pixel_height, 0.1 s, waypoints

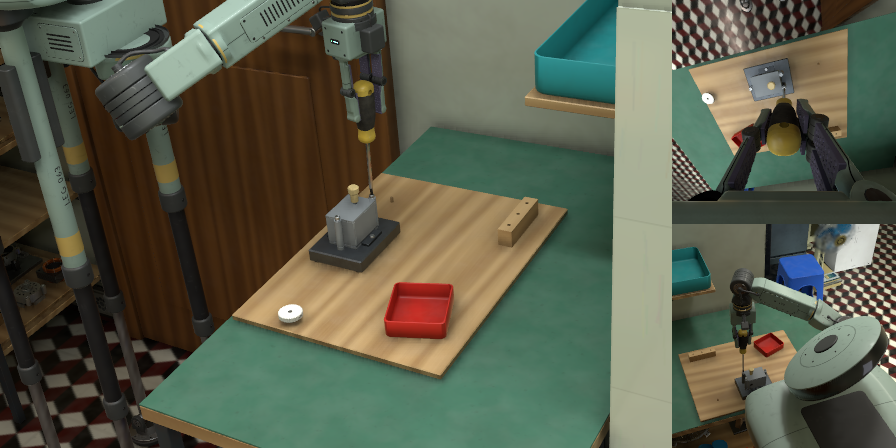R -45 750 1573, 0 100 0, 70 0 72, 31. Base. Camera 1008, -6 52 85, 99 11 0

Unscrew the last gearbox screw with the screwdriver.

R362105254500424500469 B500500500
